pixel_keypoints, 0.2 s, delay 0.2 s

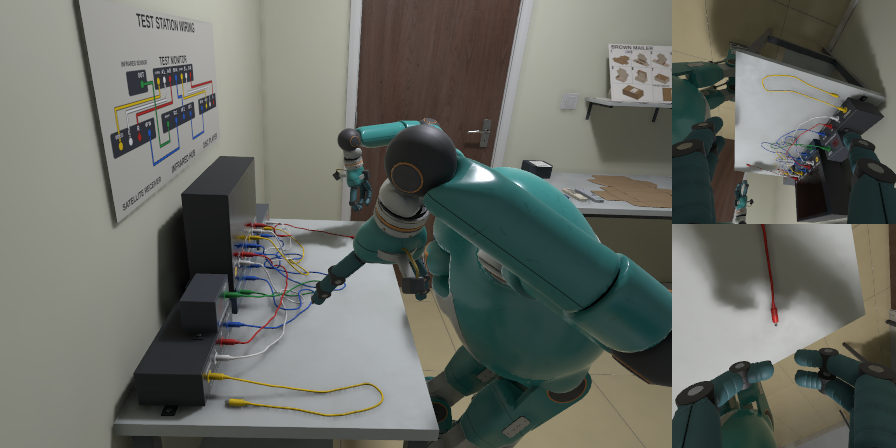R 87 -54 1416, 20 89 41, 43 -46 78, 19, tips 0 -19 130, 12 18 130, -12 18 130. L 50 94 597, -15 67 73, -97 6 -25, 126, tips 0 75 145, 12 -74 147, -12 -74 147. Base. Camera 613, 4 -92 -38

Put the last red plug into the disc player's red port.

R518449513522500513526493513t500500500i500501500m500501500 L555515500 B500500500
